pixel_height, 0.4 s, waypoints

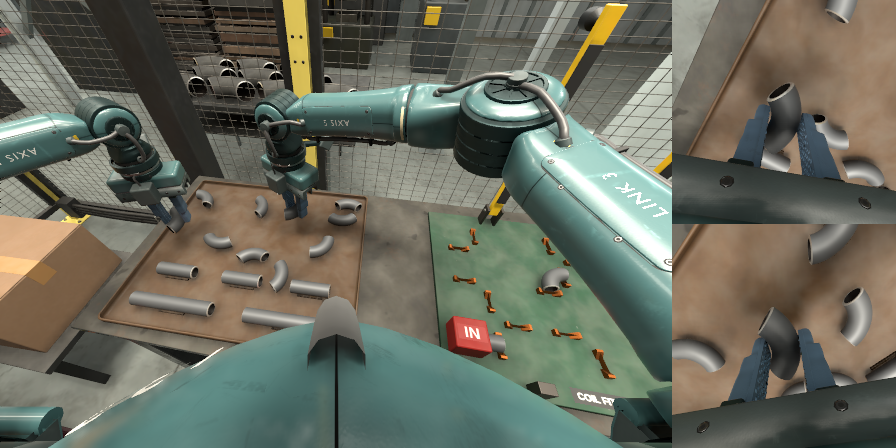R -87 392 388, 0 100 1, 77 0 -64, 28. L -339 392 360, 0 100 0, 98 0 21, 28. Base. Head 0 49. Camera 470, 0 75 66, 100 0 0

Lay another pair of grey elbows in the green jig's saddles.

R340205096499493501473 L207222097499519500473 B500500500
